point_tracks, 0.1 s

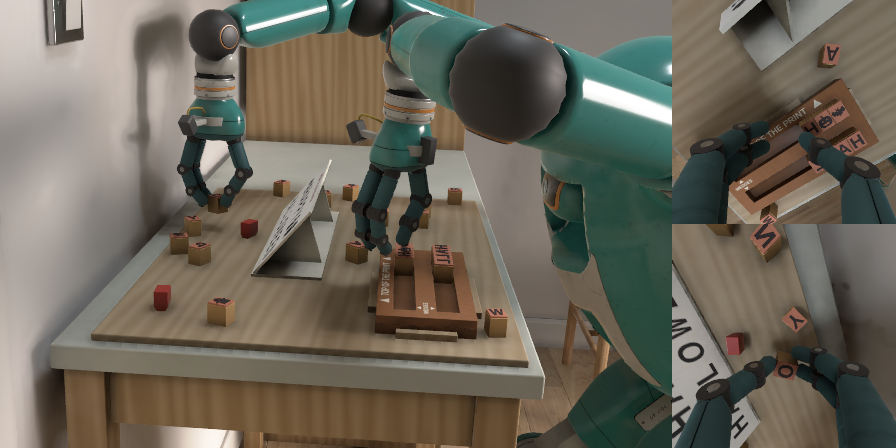R -179 -42 1284, -3 96 27, -93 -12 34, 17, tips 0 -17 145, 12 16 146, -12 19 147. L 67 16 1051, -11 94 31, 67 -16 72, 31, tips 0 25 146, 12 -24 147, -12 -23 146. Base. Camera 382, 3 -96 -28
0: (214.1, 114.7, 1.252)
1: (226.1, 196.3, 1.278)
2: (203.9, 193.5, 1.291)
3: (0.000, -0.017, 0.145)
4: (0.012, 0.016, 0.146)
5: (-0.012, 0.019, 0.147)
10: (403.5, 140.1, 1.014)
11: (403.0, 232.5, 1.070)
12: (376.7, 239.5, 1.033)
13: (0.000, 0.025, 0.146)
14: (0.012, -0.024, 0.147)
15: (-0.012, -0.023, 0.146)
base: (0.000, 0.000, 0.000)

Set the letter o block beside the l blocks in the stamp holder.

0: (226.9, 100.8, 1.224)
1: (236.6, 183.7, 1.254)
2: (222.3, 182.5, 1.261)
3: (0.000, -0.015, 0.145)
4: (0.012, 0.016, 0.145)
5: (-0.012, 0.015, 0.146)
10: (387.4, 136.5, 0.993)
11: (380.6, 229.1, 1.053)
12: (370.0, 240.8, 1.006)
13: (0.000, 0.024, 0.146)
14: (0.012, -0.024, 0.146)
15: (-0.012, -0.022, 0.146)
